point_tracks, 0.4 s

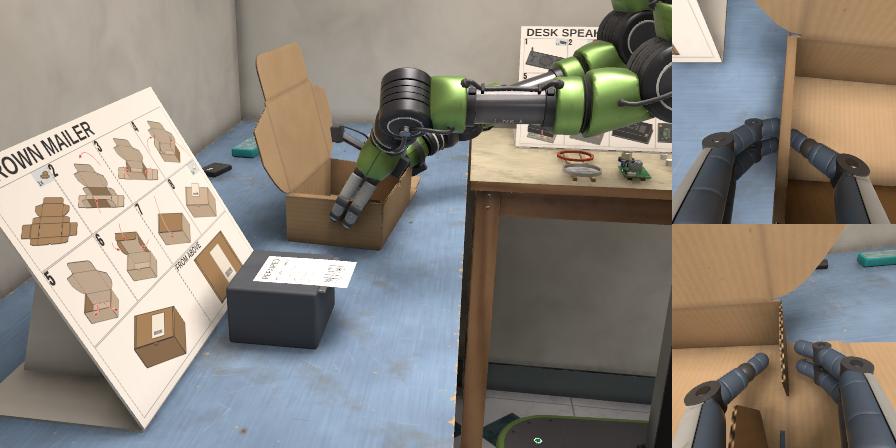R 34 -83 1395, -83 43 36, 22 -34 92, 28, tips 0 -25 145, 12 19 147, -12 20 147. L 14 -13 1166, -45 78 43, 28 -34 90, 3, tips 0 10 142, 12 -10 144, -12 -10 144. Base. Camera 1252, -1 -94 -35
0: (408.3, 149.1, 1.352)
1: (350.7, 182.4, 1.373)
2: (355.7, 175.2, 1.417)
3: (0.000, -0.025, 0.145)
4: (0.012, 0.019, 0.147)
5: (-0.012, 0.020, 0.147)
10: (380.6, 152.1, 1.114)
11: (346.1, 212.3, 1.177)
12: (342.1, 217.1, 1.156)
13: (0.000, 0.010, 0.142)
14: (0.012, -0.010, 0.144)
15: (-0.012, -0.010, 0.144)
base: (0.000, 0.000, 0.000)

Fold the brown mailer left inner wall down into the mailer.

0: (408.0, 139.8, 1.342)
1: (350.7, 174.0, 1.367)
2: (356.3, 167.2, 1.409)
3: (0.000, -0.023, 0.145)
4: (0.012, 0.020, 0.147)
5: (-0.012, 0.021, 0.147)
10: (380.9, 154.7, 1.115)
11: (346.7, 215.0, 1.177)
12: (343.2, 219.3, 1.159)
13: (0.000, -0.007, 0.134)
14: (0.012, 0.010, 0.134)
15: (-0.012, 0.007, 0.137)
